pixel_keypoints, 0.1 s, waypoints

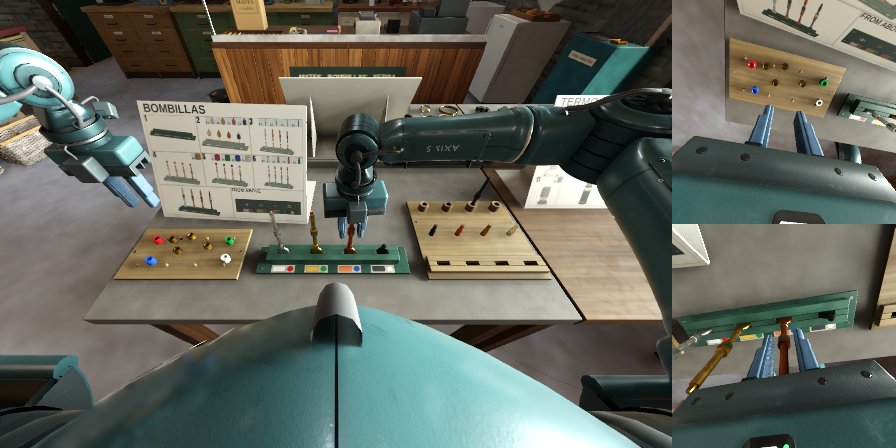R 32 16 483, 0 64 77, 100 -6 5, 28. L -377 -47 433, -1 64 77, 100 0 0, 30. Base. Head 0 50. Camera 491, 0 -64 -77

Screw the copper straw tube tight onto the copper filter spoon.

R518446497505517484523503513 L254377501319462500293462501 B500500500 E500499
